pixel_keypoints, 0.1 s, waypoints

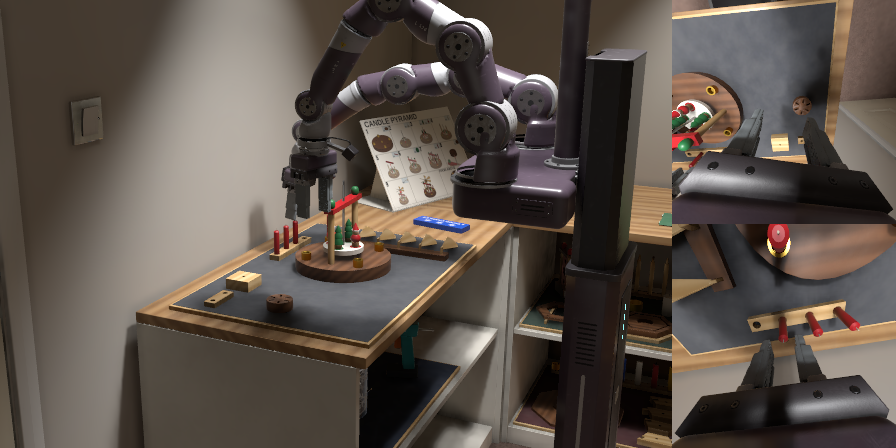R -107 -30 2310, -16 92 35, -43 25 -87, 32. L -46 -32 1886, 0 96 29, -65 21 -73, 57. Base. Camera 728, 0 -96 -28

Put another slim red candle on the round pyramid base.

R465429503463490503453497503 L477394500465482500489471500
